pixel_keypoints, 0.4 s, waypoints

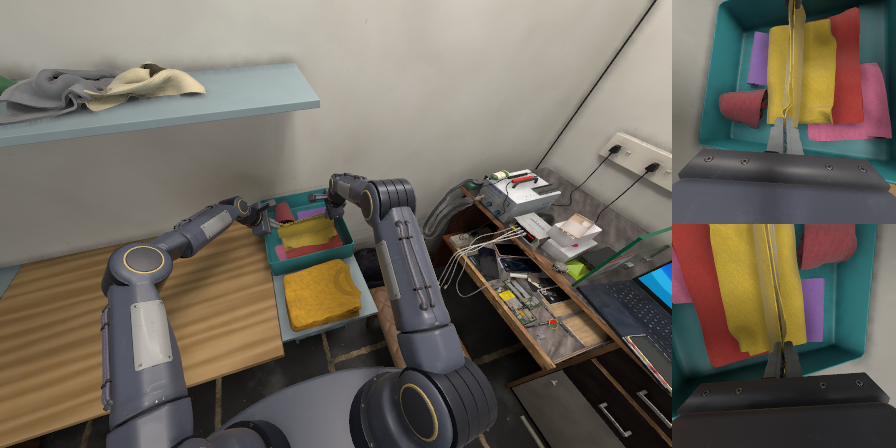R -33 -37 980, -24 40 88, -27 -90 33, 3. L -229 7 936, 35 23 91, 27 90 -34, 2. Base. Camera 1571, 0 -68 -73

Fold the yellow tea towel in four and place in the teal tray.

R498464500493492498490480502 L419490500440504502439500498 B500500500
